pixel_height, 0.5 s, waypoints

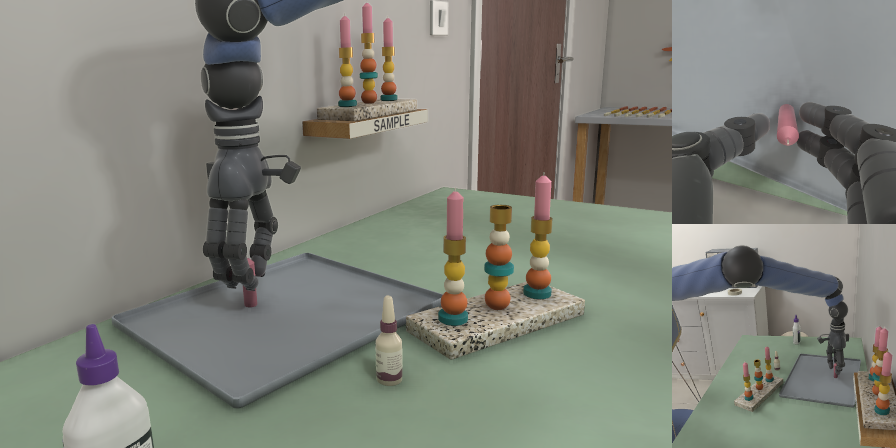R -135 285 790, 1 100 0, -36 0 -93, 27, tips 0 -25 176, 15 24 178, -15 24 178. Base. Camera 343, -1 27 96, 100 4 0

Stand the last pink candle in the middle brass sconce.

R248270056500500500492t500503500i500496500m500496500 B500500500
